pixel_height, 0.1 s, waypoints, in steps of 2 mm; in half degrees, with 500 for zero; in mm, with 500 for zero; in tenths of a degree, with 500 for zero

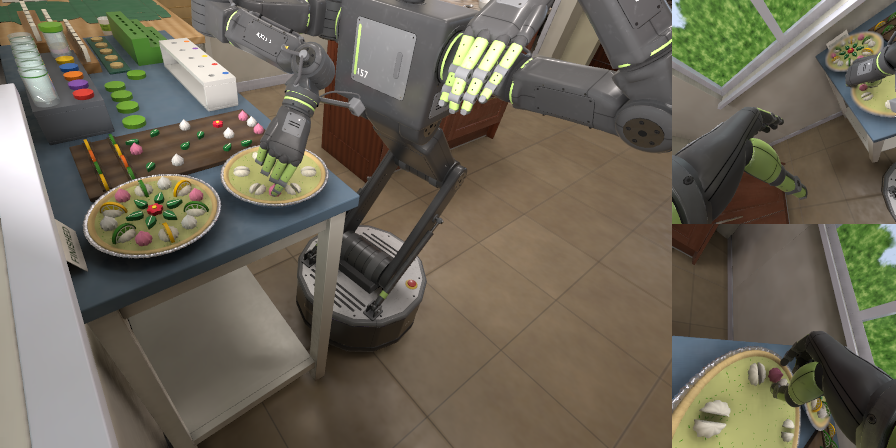R -79 424 569, -35 94 0, -3 -2 -100, 17, tips 15 24 125, 15 70 126, 6 42 72, -10 42 64, -21 39 58. L 209 194 515, 0 100 0, 69 0 72, 96, tips 15 12 123, 21 -106 124, 4 -106 125, -13 -107 122, -28 -104 102. Base. Camera 1339, 5 68 74, 100 -8 0

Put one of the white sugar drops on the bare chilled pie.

R275170470500501500502t500499500i499501500m500501502r500500501l500500502 L469088573500500500500 B500500500
